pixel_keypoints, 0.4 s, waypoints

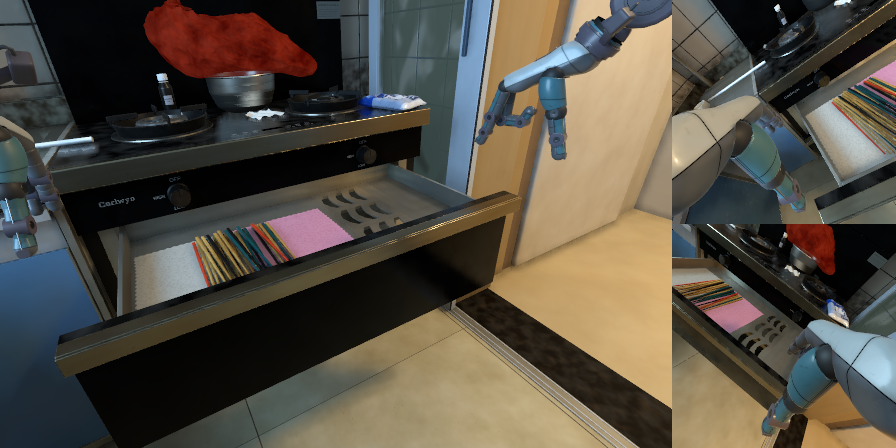R 329 -149 635, -1 89 45, -66 -35 67, 83, tips 21 -14 152, 22 125 154, 8 54 93. L -399 -5 464, 5 88 47, 48 39 -79, 119, tips 21 13 152, 30 -130 154, 6 -130 154. Camera 403, -5 -88 -47

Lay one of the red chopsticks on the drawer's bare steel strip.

R622252478639367508583358461t500500500i500504498m500500500 L156357500
